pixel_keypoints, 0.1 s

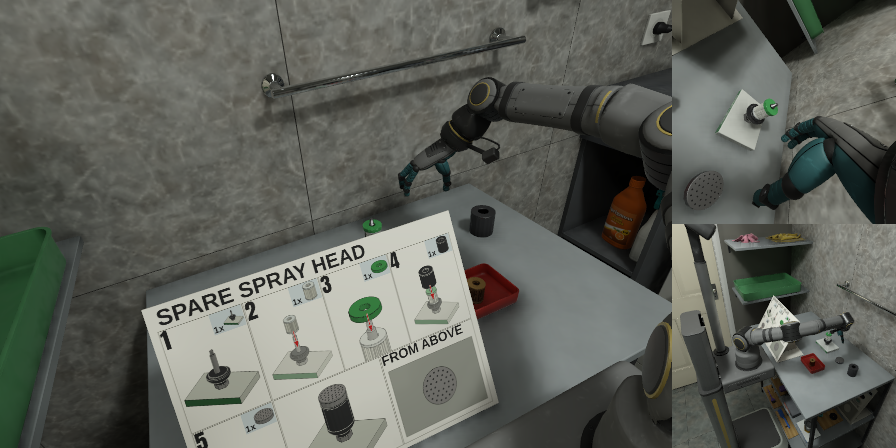R 191 -75 828, 11 67 73, -99 8 8, 70, tips 13 -2 104, 18 81 105, 3 81 105. Base. Camera 575, -10 -83 -55

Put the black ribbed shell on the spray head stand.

R621380513636440519594444525t500500500i500500500m500501500 B500500500
